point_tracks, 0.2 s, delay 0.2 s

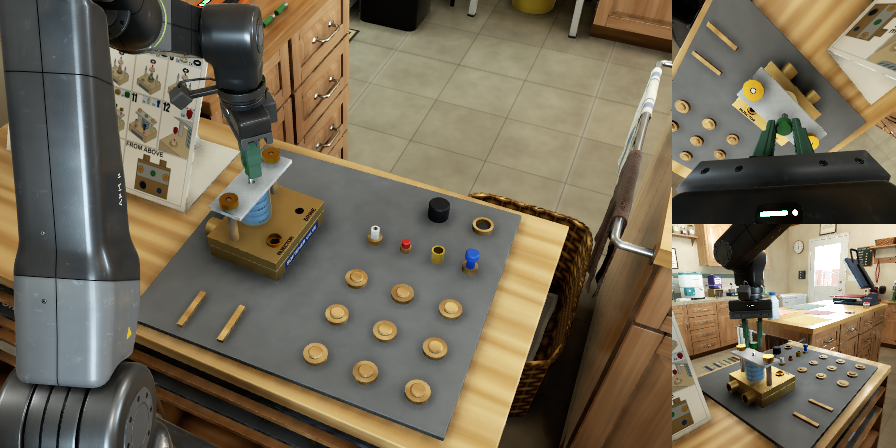R -132 -94 1062, 1 71 70, -39 -64 66, 23. Base. Camera 1677, -1 -71 -71
0: (242.0, 98.5, 0.978)
1: (254.5, 171.2, 1.048)
2: (246.0, 155.1, 1.076)
base: (0.000, 0.000, 0.000)

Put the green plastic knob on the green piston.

0: (239.9, 100.7, 0.981)
1: (251.4, 171.3, 1.055)
2: (244.7, 158.5, 1.077)
